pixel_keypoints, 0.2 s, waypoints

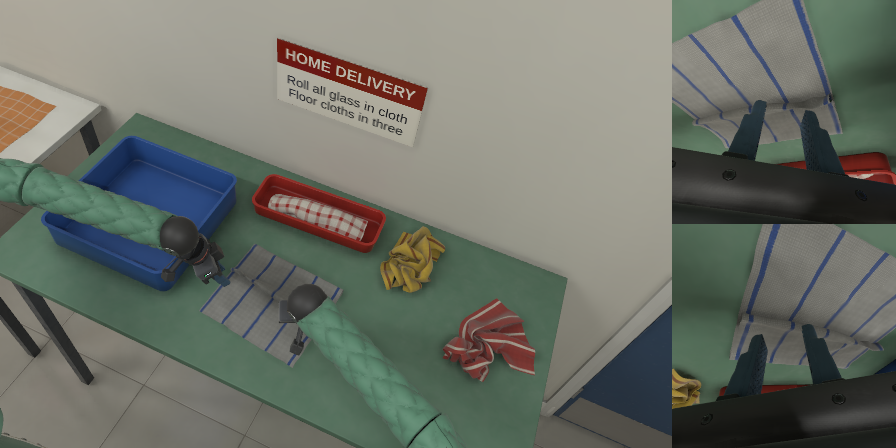R -87 225 1339, -14 27 95, -99 -1 -14, 36. L -288 129 1394, 30 49 82, -41 -71 58, 35. Camera 2140, 8 -62 -78

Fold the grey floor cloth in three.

R452661487467661488444655495 L351577487373582492384605497
